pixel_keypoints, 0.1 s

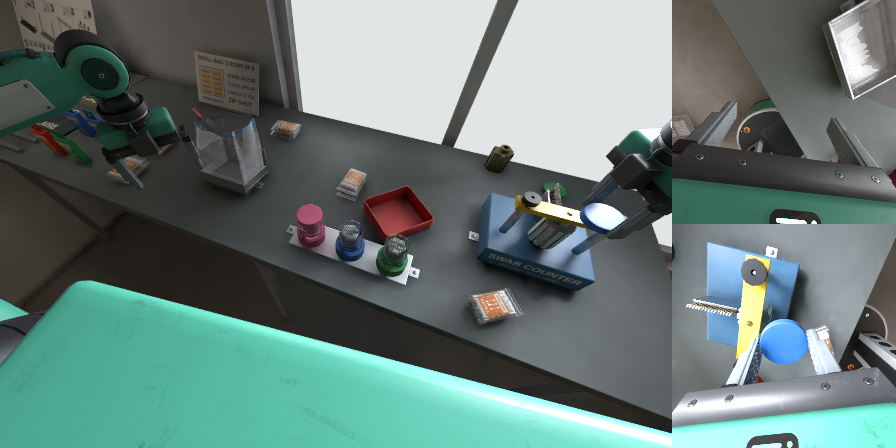R 426 -13 414, 7 58 81, 1 81 -58, 54. L -347 -106 544, 0 58 81, 87 -40 29, 110. Base. Camera 538, 0 -58 -81

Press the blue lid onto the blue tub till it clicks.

R791390516719456507742506517 L297345500365407500299439500 B500500500
